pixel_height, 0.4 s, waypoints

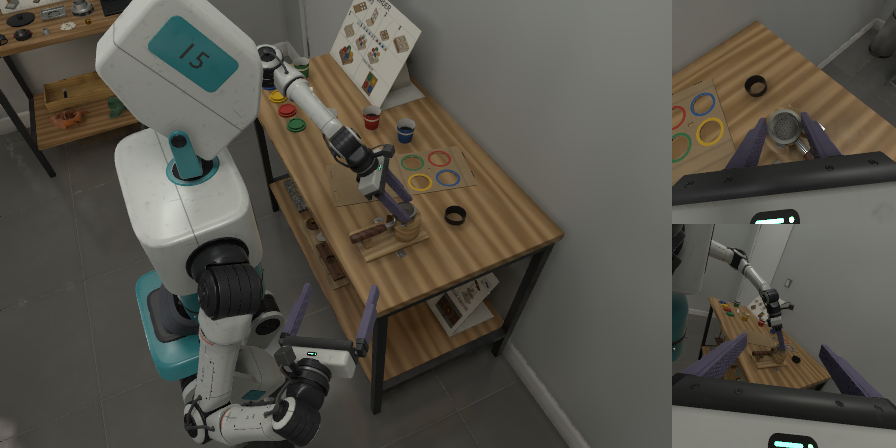R -27 824 516, 27 7 96, 93 -29 -24, 128. L 143 1002 886, 59 80 -11, -18 -1 -98, 60. Base. Camera 1104, -3 77 64, 100 4 0

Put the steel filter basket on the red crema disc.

R339291280500500500500 L405209096501500504490 B500500500
